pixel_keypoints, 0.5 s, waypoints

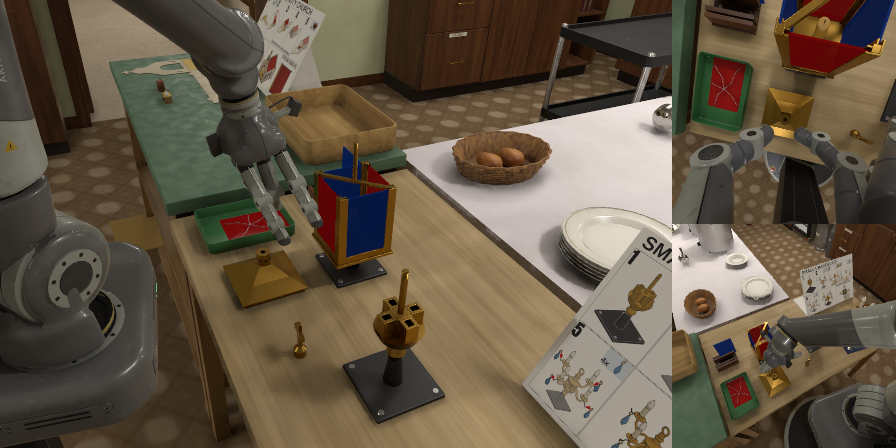R -127 -49 959, 9 72 69, 57 53 -62, 25, tips 0 -25 176, 30 125 157, 0 23 178, -30 124 158. Camera 1456, 2 -83 -56

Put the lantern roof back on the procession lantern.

R406421533413489530433506533t500500501i500500500m500500500r500501499
